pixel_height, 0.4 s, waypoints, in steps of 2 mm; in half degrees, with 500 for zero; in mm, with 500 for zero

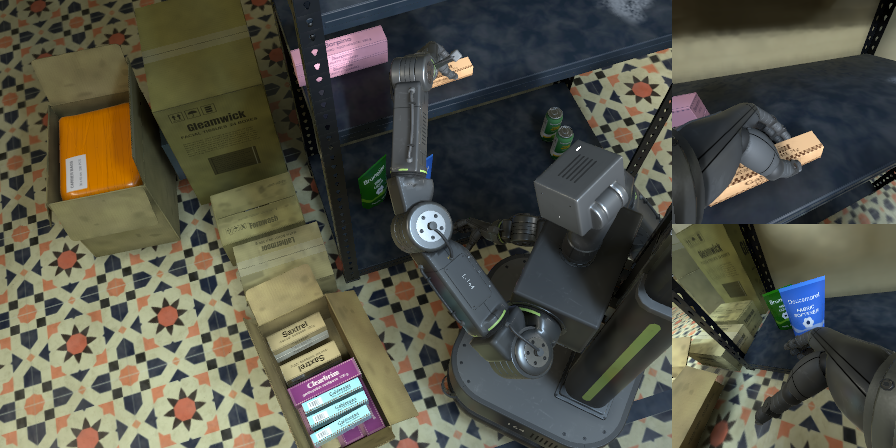R 177 1708 820, -73 59 -35, -28 21 94, 81, tips 13 -10 103, 18 89 104, 3 90 105, -11 90 102, -24 88 86. L 142 1178 981, 59 79 15, 26 -2 -97, 29, tips 12 -17 105, 17 -58 105, 4 -58 105, -10 -58 102, -23 -57 92. Camera 1998, -8 88 46, 100 9 0

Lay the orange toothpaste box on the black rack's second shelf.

R455242145500500500500 L448057433501500500523t500512500i500485500m500485500r500486500l500483500
